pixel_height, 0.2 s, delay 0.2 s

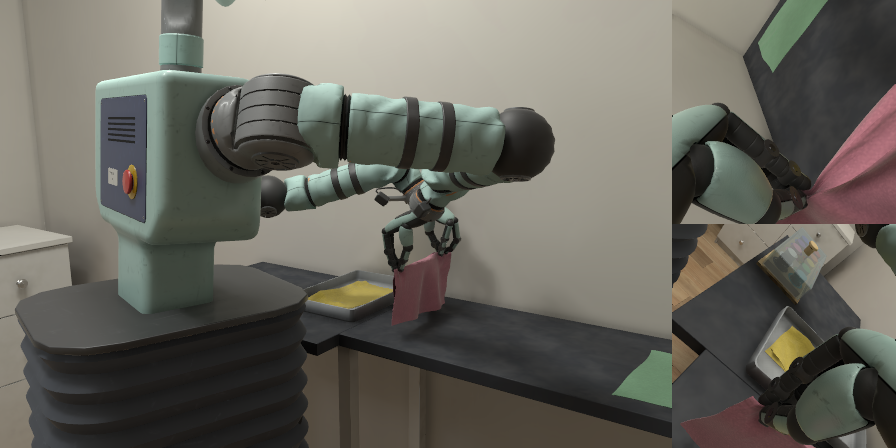R 111 291 1134, 0 100 0, -74 0 68, 0, tips 13 35 104, 19 43 105, 4 42 105. L 214 293 1257, 9 99 10, -83 2 56, 0, tips 10 -32 103, 18 -37 104, 4 -42 103. Base. Camera 429, 0 18 98, 100 2 0

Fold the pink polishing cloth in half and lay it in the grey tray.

R397265138500500500501t502514494i498489495m501496498 L442250136t505488496i497509496m500502499 B500500500
